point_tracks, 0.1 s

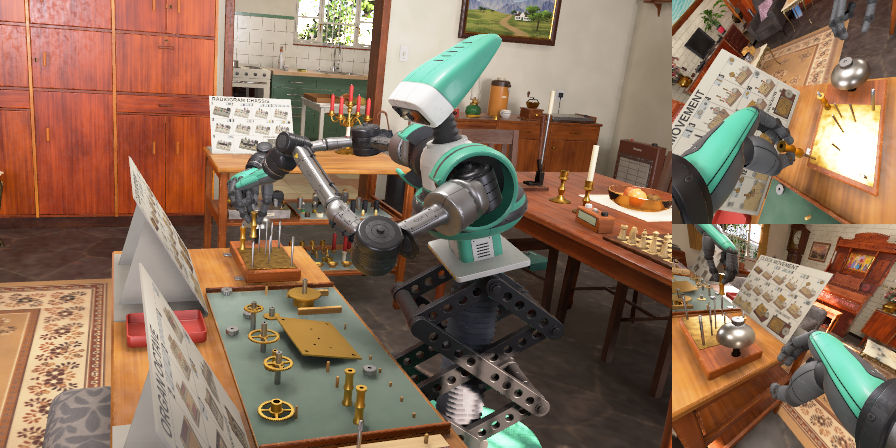R -265 -51 1921, 6 97 -25, -61 -17 -78, 36, tips 15 21 124, 24 72 125, 7 72 126, -10 41 66, -21 40 59. L -198 -16 1582, -9 96 27, 88 20 -43, 9, tips 15 -33 125, 24 -58 125, 6 -56 125, -10 -43 56, -22 -42 51. Base. Camera 595, 8 -96 -27
0: (244.0, 167.1, 1.951)
1: (251.7, 207.4, 1.943)
2: (238.0, 203.9, 1.900)
3: (0.015, 0.021, 0.124)
4: (0.024, 0.072, 0.125)
5: (0.007, 0.072, 0.126)
6: (-0.010, 0.041, 0.066)
7: (-0.021, 0.040, 0.059)
10: (255.8, 167.9, 1.549)
11: (258.0, 217.7, 1.576)
12: (248.2, 215.3, 1.588)
13: (0.015, -0.033, 0.125)
14: (0.024, -0.058, 0.125)
15: (0.006, -0.056, 0.125)
16: (-0.010, -0.043, 0.056)
17: (-0.022, -0.042, 0.051)
base: (0.000, 0.000, 0.000)

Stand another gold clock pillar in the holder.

0: (244.0, 167.1, 1.952)
1: (251.6, 207.4, 1.943)
2: (238.0, 203.8, 1.900)
7: (-0.022, 0.040, 0.059)
10: (255.9, 168.7, 1.550)
11: (256.5, 218.1, 1.578)
12: (249.7, 216.5, 1.586)
13: (0.015, -0.043, 0.122)
14: (0.023, -0.053, 0.124)
15: (0.005, -0.051, 0.123)
16: (-0.011, -0.043, 0.056)
17: (-0.021, -0.042, 0.051)
